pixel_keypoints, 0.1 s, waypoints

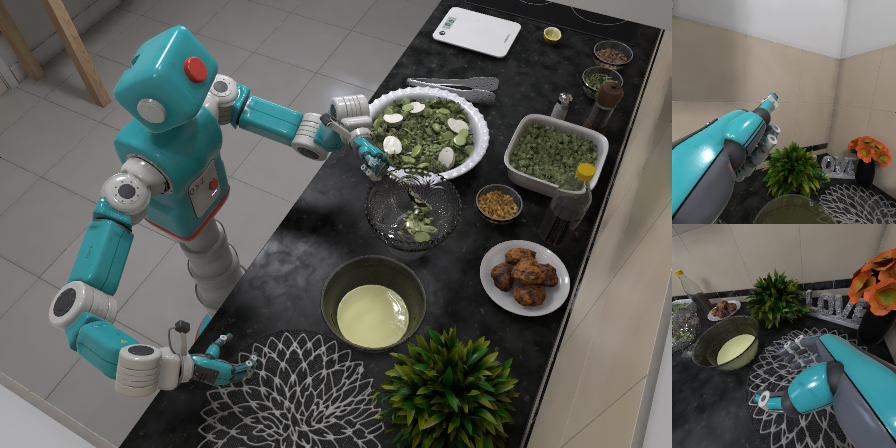R -154 200 891, 43 -34 83, 79 58 -17, 41, tips 10 6 82, 14 56 82, 3 56 82, -8 56 81, -18 58 72. L 45 -61 900, -26 94 -21, -80 -9 59, 0, tips 36 -66 51, 15 -31 37, 3 -30 35, -8 -28 32, -20 -28 31. Camera 1936, -4 -58 -82

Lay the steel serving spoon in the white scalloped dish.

R356749499389665500420701499t500500500i500499500r500500500 L528356492506459507515460506t500500500i501498499m500497499r500497499l500499499
